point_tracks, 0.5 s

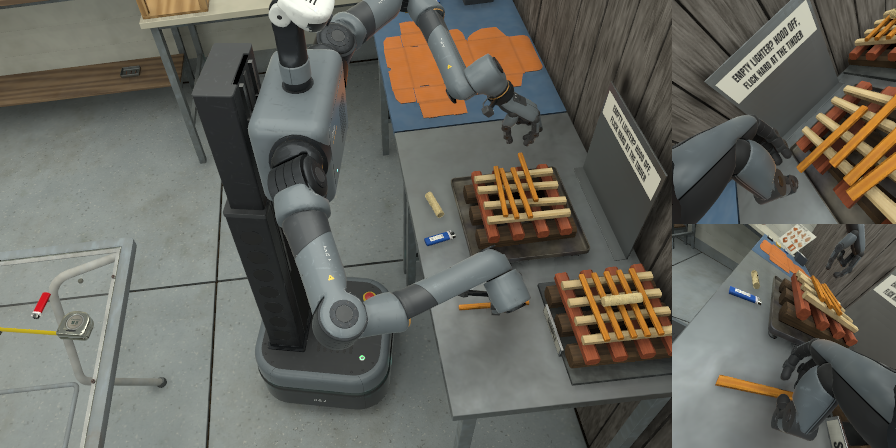R 378 181 1429, 8 64 76, 33 -74 59, 9, tips 17 28 107, 26 65 109, 6 44 75, -13 40 66. L 469 -219 1561, 7 63 77, -99 -2 11, 25, tips 17 -26 124, 25 -67 125, 6 -68 124, -13 -40 67. Base. Camera 2100, -9 -63 -77
0: (502.4, 270.2, 1.338)
1: (494.7, 305.0, 1.420)
2: (496.9, 294.8, 1.438)
3: (0.017, 0.028, 0.107)
4: (0.026, 0.065, 0.109)
5: (0.006, 0.044, 0.075)
6: (-0.013, 0.040, 0.066)
10: (525.3, 101.2, 1.469)
11: (508.5, 137.8, 1.564)
12: (526.4, 137.8, 1.559)
13: (0.017, -0.026, 0.124)
14: (0.025, -0.067, 0.125)
15: (0.006, -0.068, 0.124)
16: (-0.013, -0.040, 0.067)
base: (0.000, 0.000, 0.000)

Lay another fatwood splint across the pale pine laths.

0: (502.5, 270.2, 1.337)
1: (494.7, 305.0, 1.420)
2: (496.9, 294.8, 1.438)
4: (0.025, 0.065, 0.109)
5: (0.006, 0.044, 0.074)
10: (532.0, 109.8, 1.463)
11: (515.2, 146.8, 1.557)
12: (532.9, 145.1, 1.556)
15: (0.006, -0.067, 0.124)
16: (-0.013, -0.040, 0.066)
